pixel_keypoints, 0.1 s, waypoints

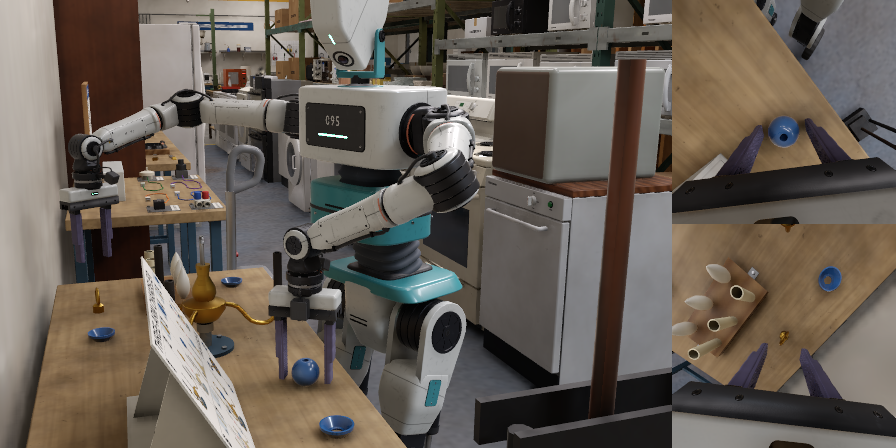R -585 73 1727, 0 98 22, -65 17 -74, 60. L -58 284 1358, 0 98 22, 97 5 -22, 77. Base. Camera 597, 0 -98 -22

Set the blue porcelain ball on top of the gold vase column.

R255471500274539500244549500 L468631500487723502452717498 B500500500
